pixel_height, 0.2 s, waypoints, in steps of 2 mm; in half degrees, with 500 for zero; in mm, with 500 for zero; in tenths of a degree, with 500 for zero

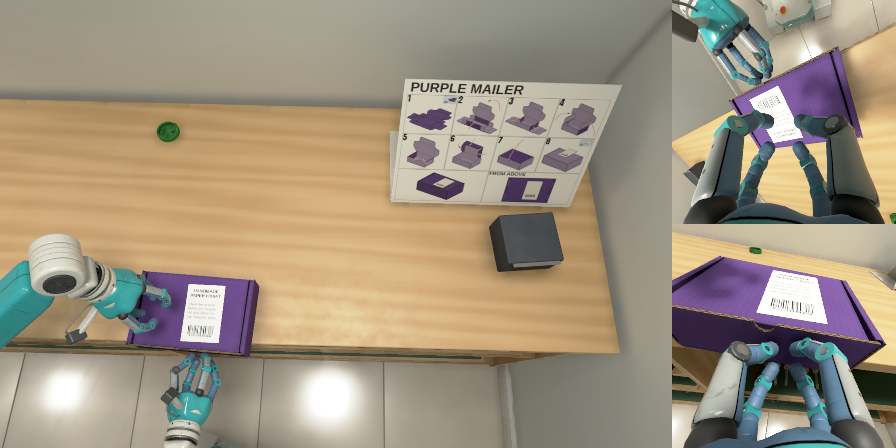R -269 986 59, 2 39 92, 80 55 -25, 22, tips 0 -18 123, 18 0 123, 0 18 123, -18 0 123. L -330 855 143, 31 94 -14, -93 27 -26, 34, tips 0 24 123, 24 0 123, 0 -24 123, -23 0 123. Base. Camera 1845, 1 94 34, 100 -1 0

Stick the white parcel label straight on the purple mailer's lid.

R199360430500501500501t500500500i501500500m500500500r500500500 L150308495500500500505t500504500i505500500m500496500r495500500 B500500500
